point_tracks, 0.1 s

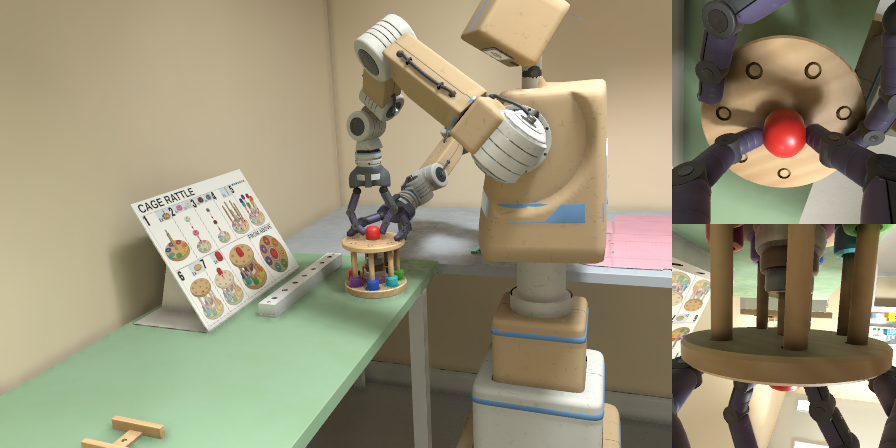R 90 24 1402, -51 47 -72, 84 8 -54, 106, tips 0 -62 146, 0 61 146. L 83 11 1387, 7 97 24, 99 -3 -15, 28, tips 0 23 145, 0 -22 146. Base. Camera 495, -7 -97 -24
0: (396.8, 209.9, 1.488)
1: (350.7, 231.1, 1.436)
2: (398.4, 235.9, 1.367)
3: (0.000, -0.062, 0.146)
4: (0.000, 0.061, 0.146)
10: (368.5, 175.8, 1.358)
11: (382.0, 227.4, 1.383)
12: (360.9, 228.1, 1.391)
13: (0.000, 0.023, 0.145)
14: (0.000, -0.022, 0.146)
base: (0.000, 0.000, 0.000)

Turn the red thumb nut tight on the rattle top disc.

0: (397.2, 212.3, 1.490)
1: (354.0, 234.7, 1.434)
2: (396.1, 239.1, 1.374)
3: (0.000, -0.060, 0.146)
4: (0.000, 0.057, 0.148)
10: (368.2, 175.8, 1.358)
11: (382.4, 227.4, 1.383)
12: (360.1, 228.1, 1.391)
13: (0.000, 0.025, 0.145)
14: (0.000, -0.024, 0.146)
